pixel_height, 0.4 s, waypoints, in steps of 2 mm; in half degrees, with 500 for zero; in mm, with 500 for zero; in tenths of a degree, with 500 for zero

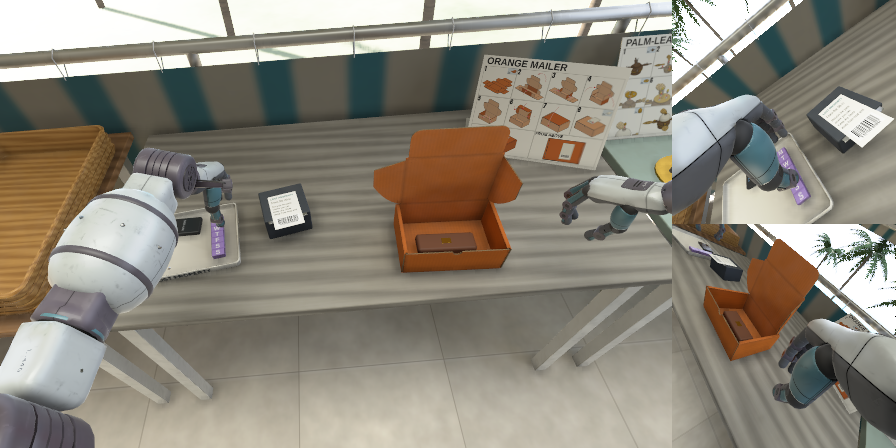R 497 656 508, -8 99 11, -59 -14 79, 31, tips 22 32 153, 30 84 154, 6 83 154. L -306 675 606, 0 100 0, 6 0 -100, 64, tips 21 -16 153, 30 -100 155, 6 -100 154. Base. Camera 1590, -3 78 63, 100 4 0

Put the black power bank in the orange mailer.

R580224467500500500501t500500500i500500500m500500500 L166200453501498501501t500500500i500500500m500500500 B500500500
